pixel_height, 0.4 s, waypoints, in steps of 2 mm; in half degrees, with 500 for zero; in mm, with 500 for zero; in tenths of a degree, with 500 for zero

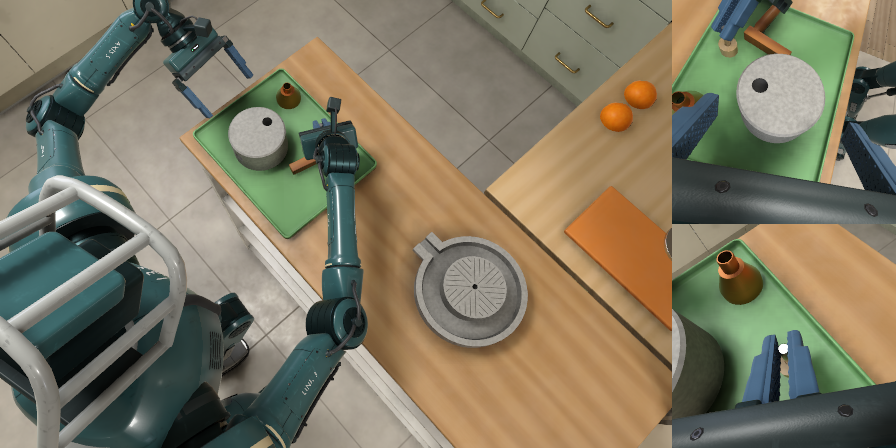R -28 1032 581, -19 66 73, 97 -1 26, 9. L -217 932 600, 55 71 -44, -63 0 -77, 110. Base. Camera 1971, 1 95 32, 100 -1 0

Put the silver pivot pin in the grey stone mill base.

R333123502500511500492 L226091519 B500500500
